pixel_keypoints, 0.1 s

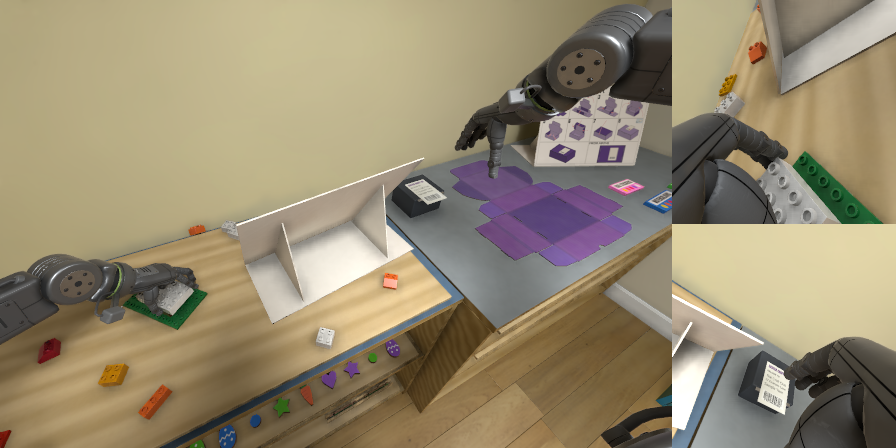R 250 -118 474, 0 73 68, -20 -67 72, 81, tips 13 -10 103, 18 89 104, 3 90 105, -11 90 102, -24 88 86. L -353 163 582, 0 73 68, -55 57 -62, 68, tips 12 -2 104, 19 -84 106, 6 -82 105, -8 -35 50, -18 -34 45. Base. Head -12 43. Camera 569, 0 -73 -68

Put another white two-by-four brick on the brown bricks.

R667291500 L311553486315633480358582495t500510500i501495499m500495500r500501502l500500502 B500500500
